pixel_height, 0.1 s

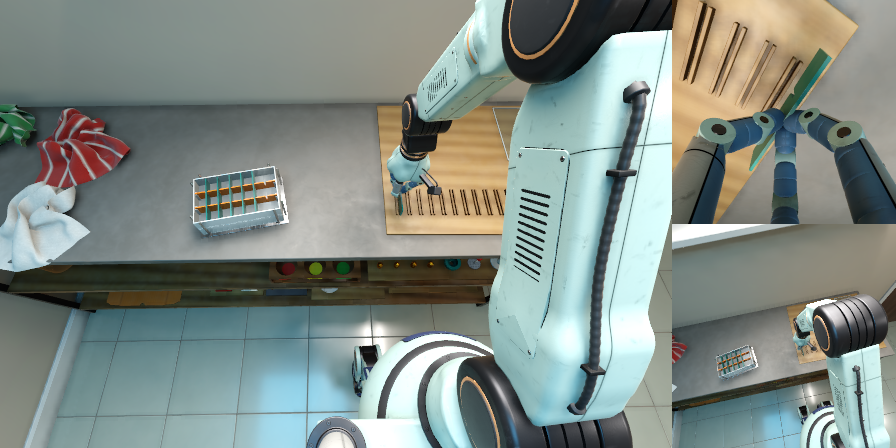R 162 662 415, 0 100 -1, -100 0 0, 0, tips 0 -8 146, 5 4 146, -5 5 145. Base. Camera 739, 0 90 43, 100 0 0

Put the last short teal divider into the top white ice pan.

R391180114500498500537t500528480i470480470m530481471 B500500500
